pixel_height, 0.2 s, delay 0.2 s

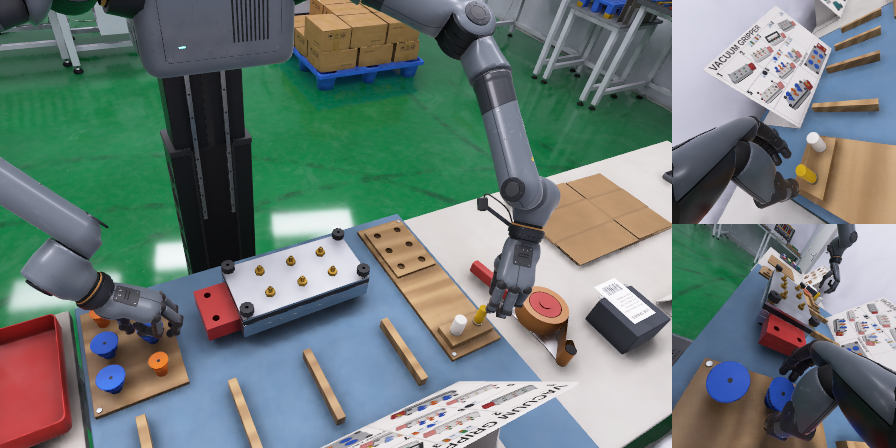R -284 771 503, 0 100 1, 99 0 12, 58, tips 17 10 123, 27 84 124, 6 84 124, -13 40 67. L 386 712 573, 0 100 0, 22 -1 97, 30, tips 17 -24 124, 26 -70 125, 6 -70 124, -13 -40 67. Base. Camera 821, 6 68 73, 100 -9 0

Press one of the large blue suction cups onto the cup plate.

R150327045500500500484t500508500i500491500m500491500r500500500 L494298108t500500499i500500500m500500500r500500500 B500500500
